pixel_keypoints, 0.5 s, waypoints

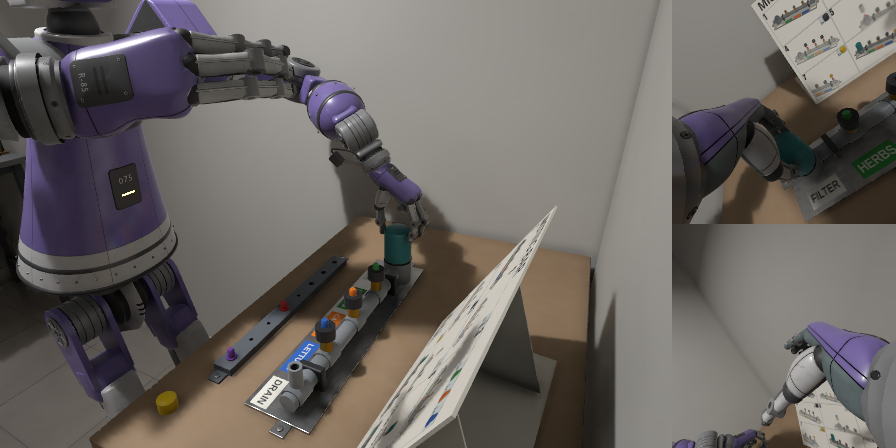R -99 -136 404, 52 -15 84, 83 -13 -54, 96, tips 15 -12 123, 21 106 124, 4 106 125, -13 107 122. L 128 16 883, 4 91 42, -83 -21 52, 49, tips 15 -14 124, 24 -78 125, 6 -78 125, -10 -41 57. Base. Camera 1356, -4 -91 -42

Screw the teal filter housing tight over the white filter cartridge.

R274249500 L562428502556503509566518495t500486498i499509499m500507498r500498499 B500500500
